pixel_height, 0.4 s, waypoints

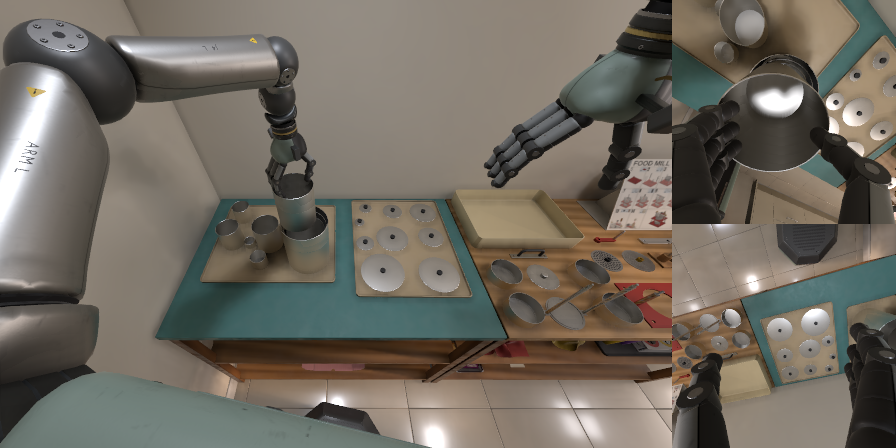R 311 206 285, 0 100 0, -98 0 18, 126, tips 0 -75 145, 23 74 147, 0 74 147, -23 74 147. L -116 427 552, 4 100 3, 84 -5 55, 73, tips 0 37 145, 23 -53 147, 0 -54 146, -23 -53 147. Base. Camera 804, 0 74 67, 100 0 0

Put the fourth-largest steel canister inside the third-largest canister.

R551173598t500500500 L299181374500500500551t500554488i500458484m500500500r500459486 B500500500
